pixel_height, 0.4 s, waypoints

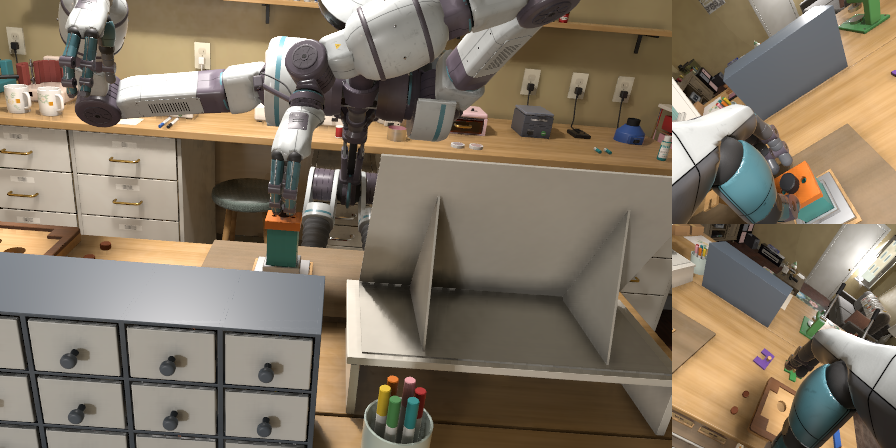R -461 227 1149, 0 100 0, -3 0 -100, 119, tips 21 -13 152, 30 130 154, 6 130 155. L -64 383 980, -2 100 1, 3 -1 100, 38, tips 21 -29 153, 33 -87 154, 9 -87 155. Base. Camera 554, 3 40 92, 100 -8 0

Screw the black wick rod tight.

R095081327500500500500 L284201166501411498499t500499500i500501500m500501500 B500500500
